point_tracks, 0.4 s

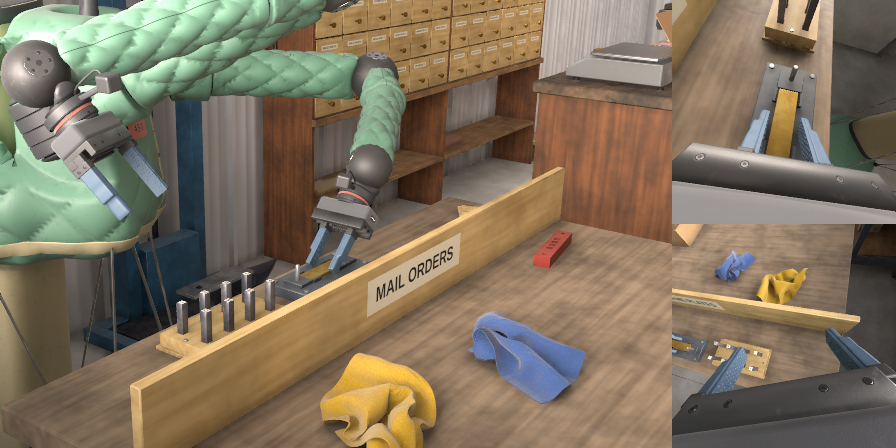R -260 -36 1240, 63 77 9, -21 28 -94, 110. L -23 71 1706, -41 86 -31, -81 -20 55, 40. Base. Camera 653, 2 -95 -32
0: (79.6, 125.6, 1.229)
1: (158.2, 184.2, 1.301)
2: (118.2, 209.0, 1.179)
10: (349.5, 205.8, 1.743)
11: (309.4, 258.2, 1.722)
12: (336.1, 265.5, 1.689)
base: (0.000, 0.000, 0.000)

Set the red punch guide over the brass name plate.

0: (79.8, 125.9, 1.229)
1: (158.4, 184.4, 1.301)
2: (118.4, 209.3, 1.179)
10: (350.0, 203.0, 1.741)
11: (307.9, 254.9, 1.723)
12: (338.6, 263.2, 1.685)
